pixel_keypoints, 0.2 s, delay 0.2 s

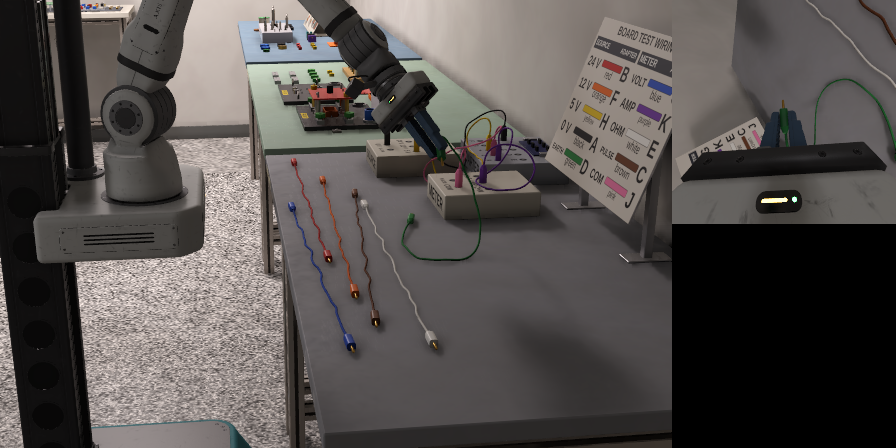R 167 -129 1630, 54 80 -26, -54 57 62, 11. Base. Camera 590, -1 -95 -32

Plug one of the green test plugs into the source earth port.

R547279551590351560584360557 B500500500
